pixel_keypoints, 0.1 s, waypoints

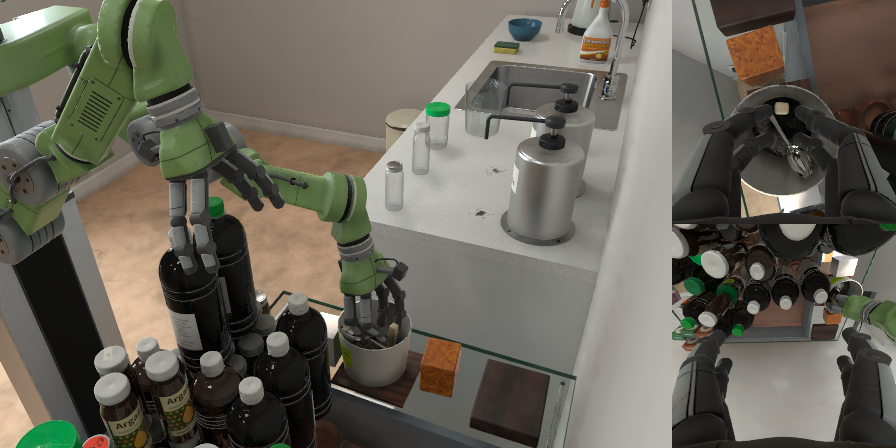R -127 7 730, 35 85 39, 44 -51 74, 126, tips 18 -74 147, 18 74 147, -18 74 147, -18 -74 147. L 81 183 1024, 29 89 35, -63 45 -63, 24, tips 19 19 146, 18 -20 147, -18 -20 146, -18 20 147. Camera 830, -4 -83 -55

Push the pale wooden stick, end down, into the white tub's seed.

R357377500364555500430463500 L526566500536665498552642501t500500500i500500500m500500500r500500500
